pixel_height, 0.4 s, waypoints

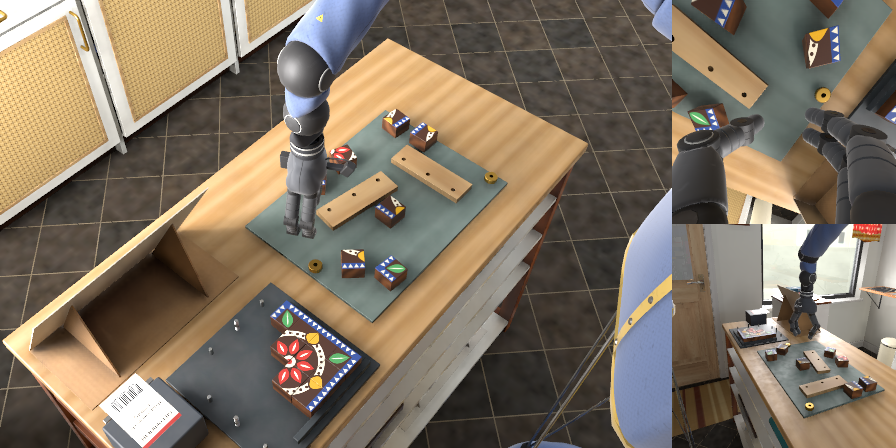R -42 1095 875, -1 100 0, -24 0 -97, 52, tips 0 -38 176, 15 37 178, -15 37 178. Base. Camera 1189, 1 79 61, 100 -1 0

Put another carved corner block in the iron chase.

R314171092501483500499t500501500i500499500m500499500 B500500500
